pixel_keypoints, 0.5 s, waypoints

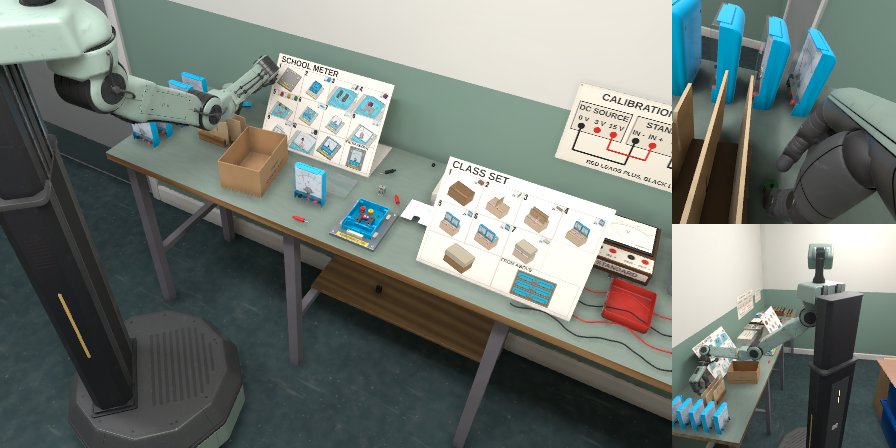R -381 -381 2013, -26 81 52, -64 -55 54, 11, tips 19 35 148, 20 77 150, 8 52 89, -13 48 80. Base. Camera 1947, 2 -73 -68

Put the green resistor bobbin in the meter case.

R398300507396351505389343508t500500500i500500500m500500500r500500500 B500500500
